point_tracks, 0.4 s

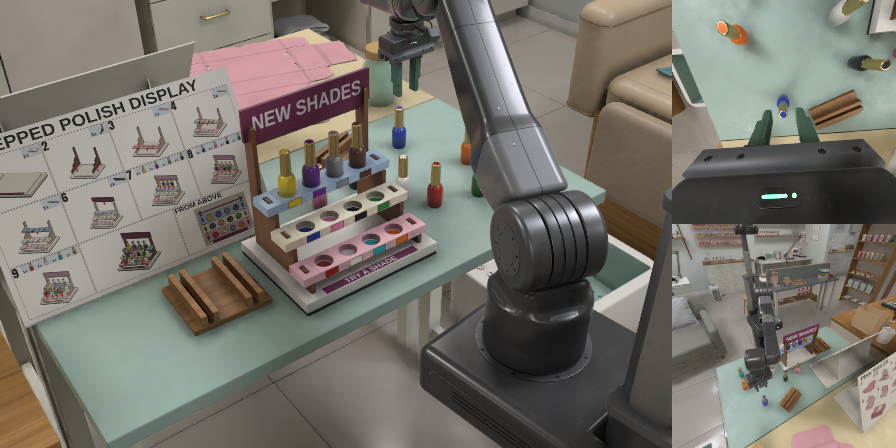R 146 -286 1708, 4 82 57, -82 35 -45, 33. Base. Camera 921, -3 -81 -58
0: (405.5, 31.7, 1.639)
1: (414.5, 82.8, 1.720)
2: (394.8, 89.9, 1.695)
base: (0.000, 0.000, 0.000)

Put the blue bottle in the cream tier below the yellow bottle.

0: (399.9, 43.8, 1.679)
1: (408.8, 93.0, 1.760)
2: (389.4, 100.1, 1.736)
